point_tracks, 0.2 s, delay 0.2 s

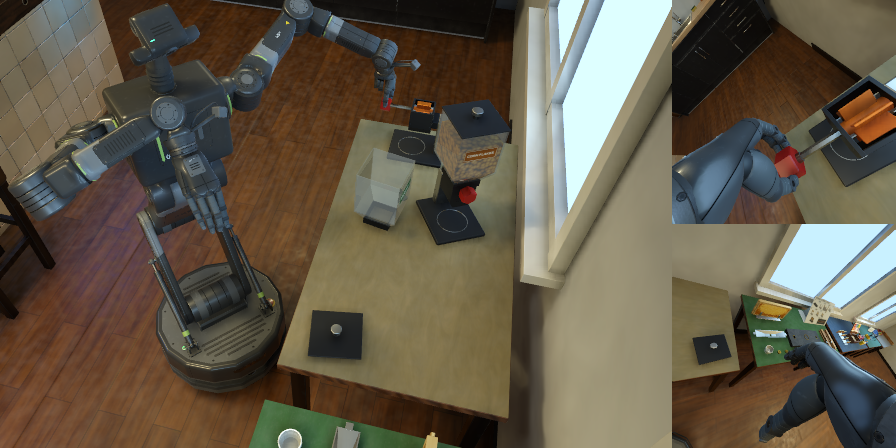R -274 -37 1216, -3 66 75, 56 63 -54, 96, tips 15 -12 123, 21 106 124, 4 106 125, -13 107 122, -28 104 102. L 180 -438 1960, -7 82 57, -23 54 -81, 37, tips 15 -21 124, 24 -73 125, 6 -73 125, -10 -43 56, -22 -42 51. Base. Camera 2193, 2 -66 -75
0: (202.2, 166.0, 1.126)
1: (199.5, 190.3, 1.247)
2: (222.3, 222.8, 1.185)
3: (0.015, -0.012, 0.123)
4: (0.021, 0.106, 0.124)
5: (0.004, 0.106, 0.125)
6: (-0.013, 0.107, 0.122)
7: (-0.028, 0.104, 0.102)
10: (390.0, 66.7, 1.892)
11: (384.3, 102.8, 1.936)
12: (386.8, 97.0, 1.983)
13: (0.015, -0.021, 0.124)
14: (0.024, -0.073, 0.125)
15: (0.006, -0.073, 0.125)
16: (-0.010, -0.043, 0.056)
17: (-0.022, -0.042, 0.051)
base: (0.000, 0.000, 0.000)

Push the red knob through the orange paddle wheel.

0: (202.2, 166.1, 1.126)
1: (199.5, 190.3, 1.247)
2: (222.3, 222.9, 1.185)
10: (393.2, 67.4, 1.890)
11: (387.9, 102.7, 1.941)
12: (389.7, 98.4, 1.975)
13: (0.017, -0.049, 0.116)
14: (0.022, -0.059, 0.122)
15: (0.006, -0.060, 0.120)
16: (-0.011, -0.042, 0.056)
